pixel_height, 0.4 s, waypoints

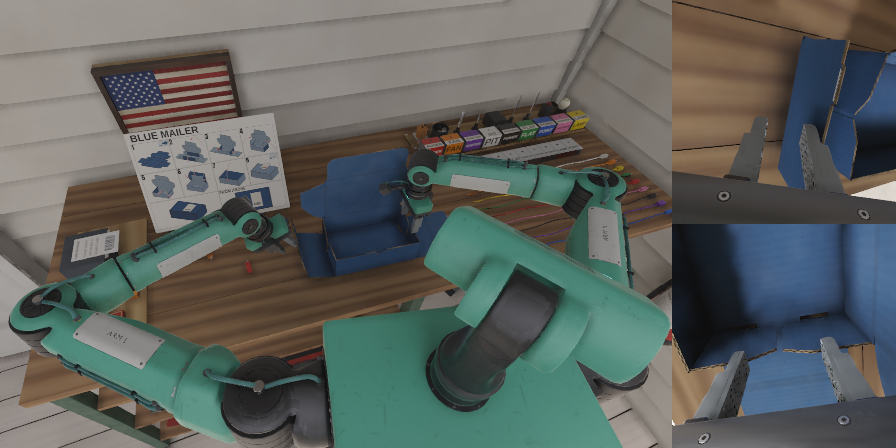R 231 808 685, 1 100 3, -28 -2 96, 62. L -119 800 580, 40 88 26, 86 -46 23, 29. Base. Camera 893, 1 77 64, 100 -2 0

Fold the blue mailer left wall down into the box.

R408224063500500500502 L311234115487507495553 B500500500
